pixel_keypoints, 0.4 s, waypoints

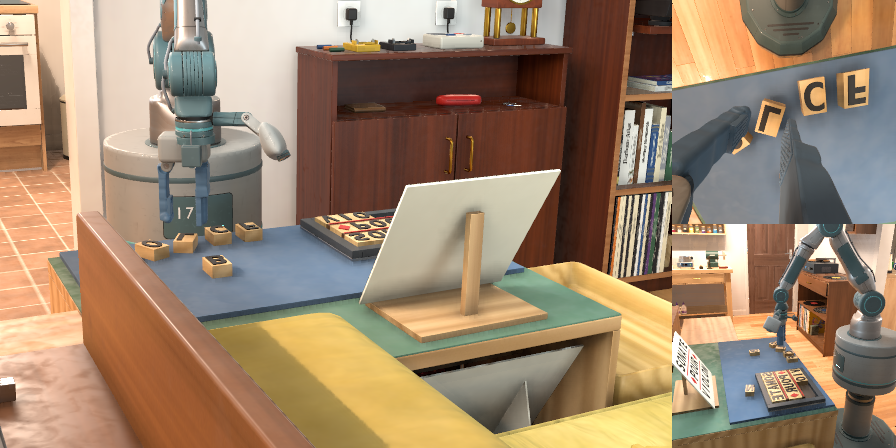R -241 -11 1644, -1 96 28, 100 1 -1, 42. Base. Camera 515, 2 -96 -28

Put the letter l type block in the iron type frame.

R359419506343518505378519505 B500500500
